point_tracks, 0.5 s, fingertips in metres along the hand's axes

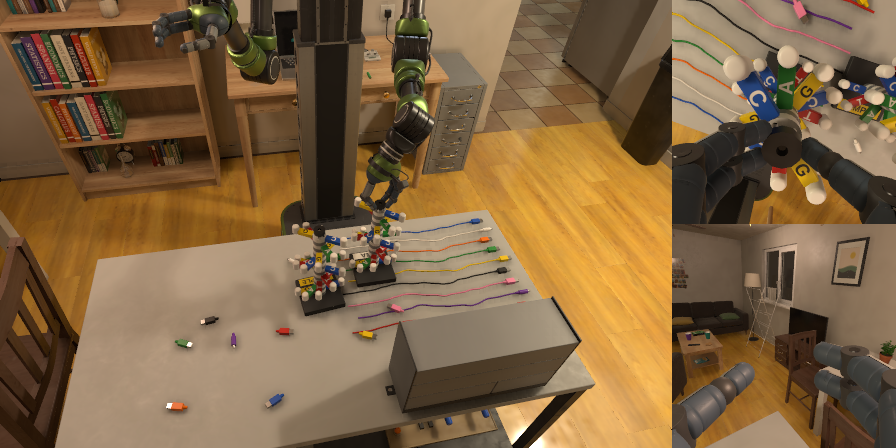R -318 -357 869, -42 66 -62, -90 -41 17, 44, tips 0 -31 146, 12 30 147, -12 30 146. L 116 -55 1168, -1 70 71, -88 33 -34, 20, tips 0 19 145, 12 -17 146, -12 -19 146. Base. Camera 1837, 2 -70 -72
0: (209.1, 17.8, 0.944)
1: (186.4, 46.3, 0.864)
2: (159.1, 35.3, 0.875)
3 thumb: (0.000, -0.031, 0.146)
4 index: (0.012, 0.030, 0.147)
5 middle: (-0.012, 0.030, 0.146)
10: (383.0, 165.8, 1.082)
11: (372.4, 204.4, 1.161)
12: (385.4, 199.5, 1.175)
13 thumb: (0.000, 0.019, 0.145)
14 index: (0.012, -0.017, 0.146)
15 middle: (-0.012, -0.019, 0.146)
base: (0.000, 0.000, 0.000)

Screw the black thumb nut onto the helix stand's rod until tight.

0: (209.1, 17.8, 0.944)
1: (186.4, 46.3, 0.864)
2: (159.0, 35.2, 0.875)
10: (383.1, 165.0, 1.083)
11: (374.0, 199.5, 1.173)
12: (383.0, 202.8, 1.165)
13 thumb: (0.000, 0.017, 0.144)
14 index: (0.012, -0.015, 0.145)
15 middle: (-0.012, -0.017, 0.145)
